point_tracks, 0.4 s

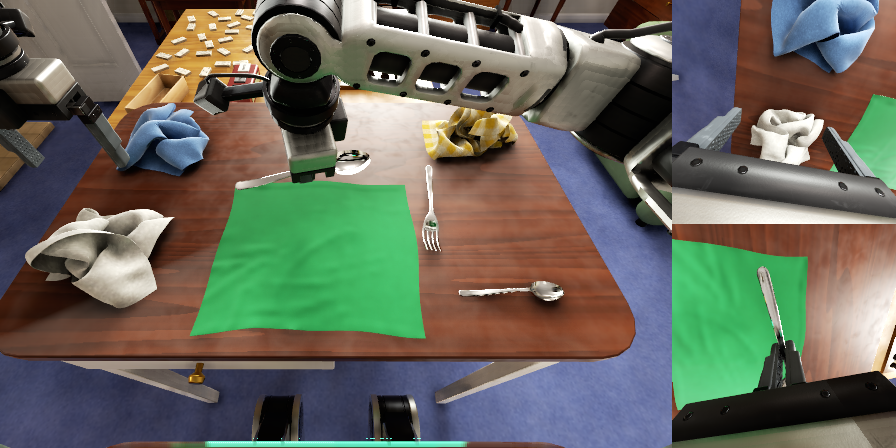R -43 -73 416, -8 34 94, -24 -92 32, 6. L -356 -92 418, 0 58 81, 100 0 0, 110. Base. Head 0 54. Camera 1201, 0 -58 -81
0: (301.3, 108.1, 0.304)
1: (305.5, 177.6, 0.412)
2: (301.5, 161.0, 0.421)
10: (-5.0, 68.1, 0.320)
11: (122.0, 155.4, 0.418)
12: (26.7, 155.4, 0.418)
base: (0.000, 0.000, 0.000)
head: (0.000, 0.950)

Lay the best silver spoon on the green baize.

0: (306.2, 120.8, 0.328)
1: (312.4, 195.4, 0.425)
2: (312.0, 184.1, 0.435)
10: (-4.8, 68.1, 0.320)
11: (122.2, 155.4, 0.418)
12: (26.9, 155.4, 0.418)
head: (0.002, 0.952)
